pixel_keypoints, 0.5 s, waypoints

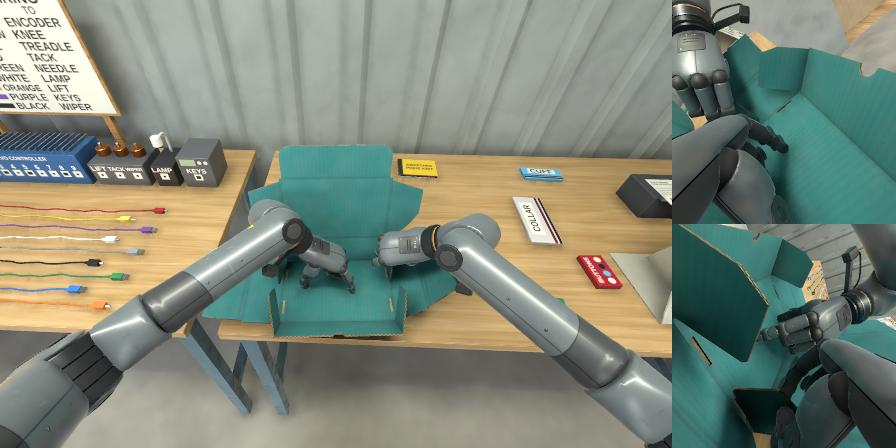R 119 78 715, -6 20 98, -100 0 -6, 0, tips 17 35 107, 24 50 109, 6 45 63, -14 42 57. L -14 137 717, 2 69 72, -100 0 2, 63, tips 17 9 121, 28 -97 126, 6 -44 75, -13 -40 67. Base. Head 0 46. Camera 626, 0 -70 -72

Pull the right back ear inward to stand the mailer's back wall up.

R563543509554551507545551507t504517492i499483485m500500500r500499501 L470501359456564378500559377t499504501i501493498m500500500r500500500 B500500500
